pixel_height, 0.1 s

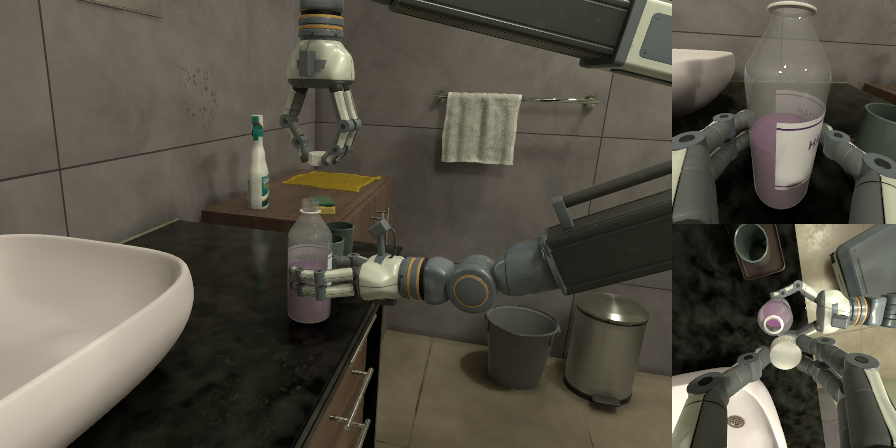R -22 92 692, 0 100 0, 90 0 -43, 22, tips 0 -20 145, 12 19 146, -12 18 147. L -29 274 704, -90 12 42, 43 0 90, 58, tips 0 39 145, 12 -36 146, -12 -37 146. Camera 356, 1 27 96, 100 -3 0

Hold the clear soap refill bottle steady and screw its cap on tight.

R318151264500500500485t500514494i500489496m500487495 L318276075500500500485t500485497i500512498m500511498
